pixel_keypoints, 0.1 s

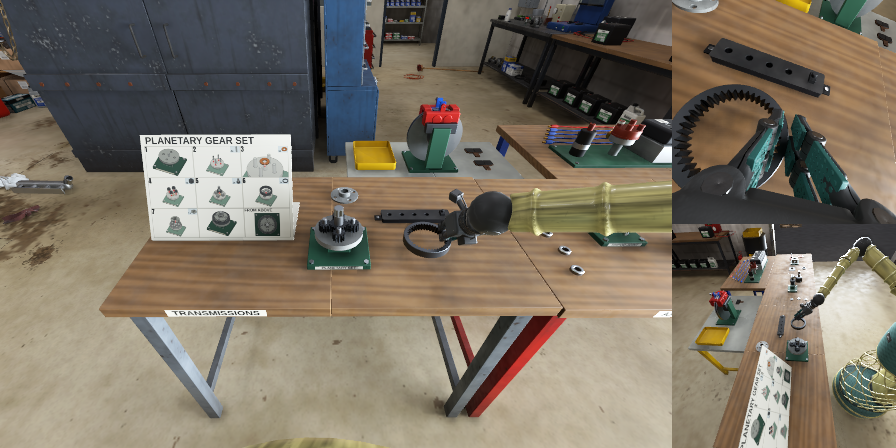R 308 21 813, -1 18 98, 100 -3 1, 14. Base. Camera 1448, 0 -77 -64

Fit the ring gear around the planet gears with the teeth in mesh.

R630472459604489463611489465 B500500500
